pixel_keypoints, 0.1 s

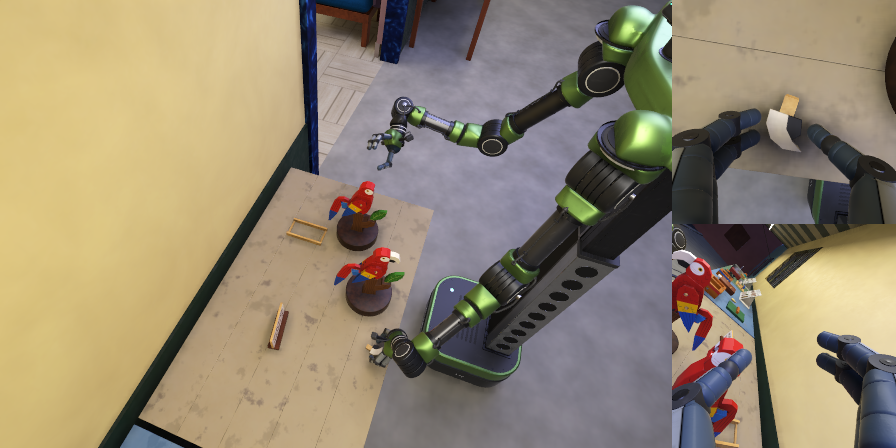R 141 -232 1376, -58 59 -56, -37 -80 -47, 63, tips 0 -41 145, 12 40 147, -12 39 146. L 140 425 1345, -40 43 81, 29 -78 56, 45, tips 0 32 146, 12 -30 147, -12 -31 147. Base. Camera 1366, 2 -58 -82

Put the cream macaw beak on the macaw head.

R556374500544416502536381498t500500500i500501500m500501500 L557676504542670506537701502t500501499i500500500m500500500 B500500500
